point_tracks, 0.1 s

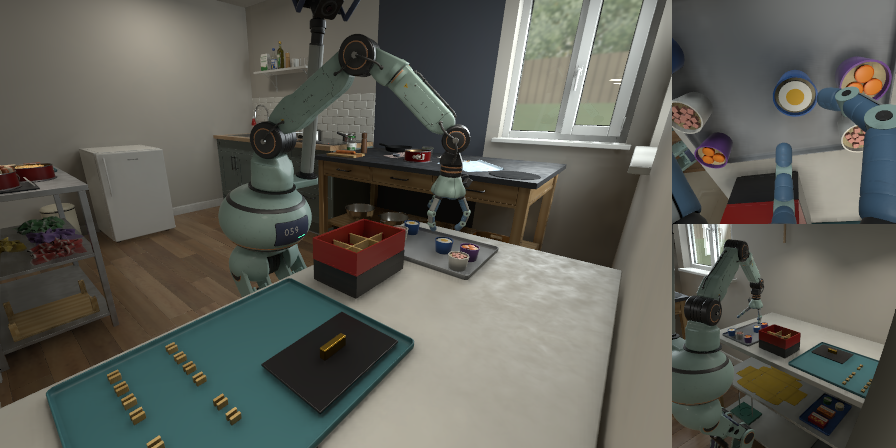R 325 -2 986, -1 93 38, 8 38 -92, 117, tips 0 -116 124, 36 21 147, -36 21 147. Base. Camera 1194, 0 -94 -33
0: (447.9, 184.1, 0.941)
1: (433.9, 214.5, 1.049)
2: (451.5, 231.6, 0.923)
3: (0.000, -0.116, 0.124)
4: (0.036, 0.021, 0.147)
5: (-0.036, 0.021, 0.147)
base: (0.000, 0.000, 0.000)

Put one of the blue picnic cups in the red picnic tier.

0: (447.8, 189.1, 0.947)
1: (434.8, 218.8, 1.055)
2: (451.1, 236.3, 0.930)
3: (0.000, -0.115, 0.124)
